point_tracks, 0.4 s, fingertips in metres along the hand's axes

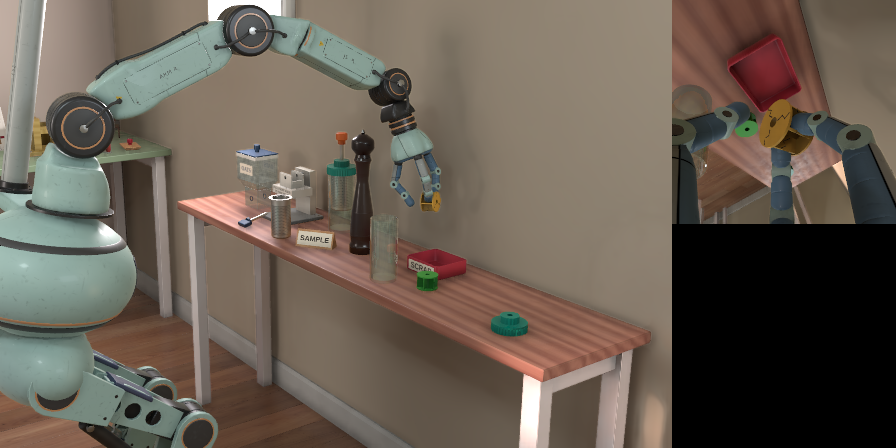R 202 -64 1979, 34 93 12, 87 -26 -41, 32, tips 0 -42 147, 15 7 147, -13 4 146. Base. Camera 649, 0 -96 -27
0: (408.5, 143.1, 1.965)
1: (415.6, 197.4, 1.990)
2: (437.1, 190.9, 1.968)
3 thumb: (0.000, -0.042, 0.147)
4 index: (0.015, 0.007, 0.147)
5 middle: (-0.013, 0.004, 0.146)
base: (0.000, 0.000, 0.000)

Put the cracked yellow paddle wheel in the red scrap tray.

0: (410.8, 168.9, 1.971)
1: (421.0, 222.1, 1.991)
2: (436.0, 217.8, 1.974)
4 index: (0.004, 0.006, 0.142)
5 middle: (0.000, 0.002, 0.140)
